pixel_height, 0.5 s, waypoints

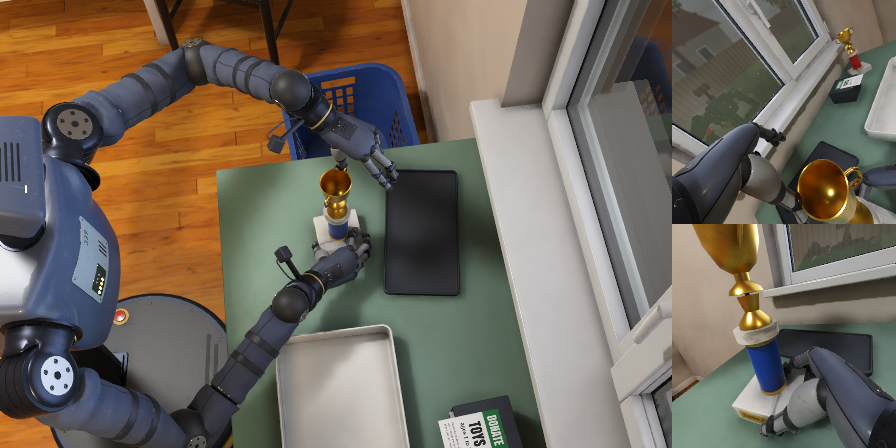R -67 1582 729, -4 63 78, 96 -19 20, 82, tips 16 0 126, 23 89 129, 4 104 126, -12 103 122, -28 99 105. L -4 1353 761, 25 96 -14, -84 29 46, 96, tips 16 13 121, 24 -102 126, 6 -102 126, -10 -40 66, -21 -39 59. Base. Camera 1607, -4 90 44, 100 4 0

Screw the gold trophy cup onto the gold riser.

R336240024499500501485t500537499i495496500m504479500r504485503l501500500 L379191254500500499500t498498500i500499500m500500500r500500500l500500500 B500500500
